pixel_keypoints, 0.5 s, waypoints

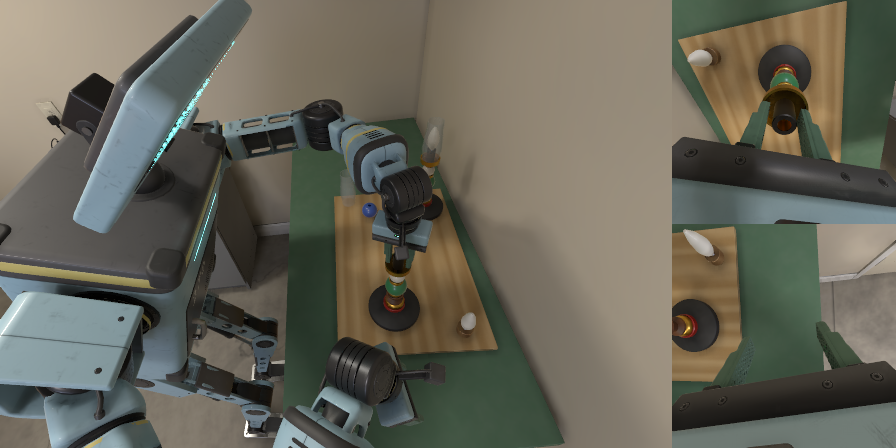R 130 306 581, 47 52 71, 20 72 -66, 76. L 142 79 720, 9 67 73, -92 -23 32, 35. Base. Camera 1598, -8 -67 -74

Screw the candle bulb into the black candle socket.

R546732500 L565497500553561473570540527 B500500500
